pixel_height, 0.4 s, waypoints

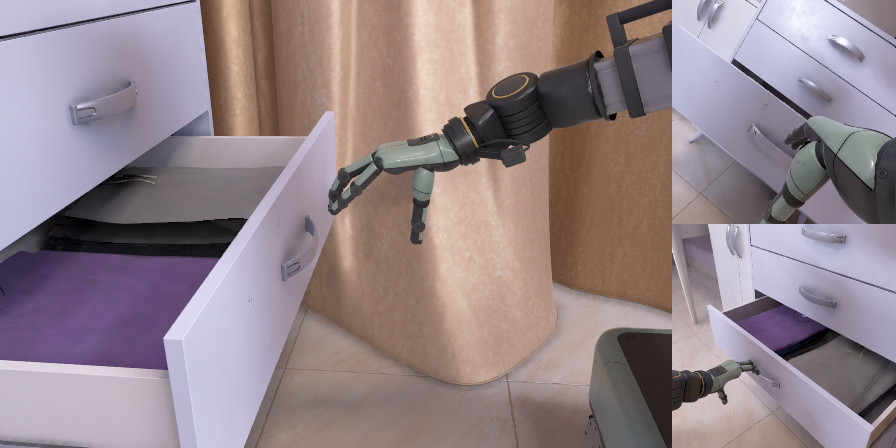R 43 325 796, -41 91 0, -91 -41 1, 96, tips 15 -12 123, 21 106 124, 4 106 125, -13 107 122. Camera 428, -1 38 92, 100 3 0

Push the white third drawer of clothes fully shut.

R338219102
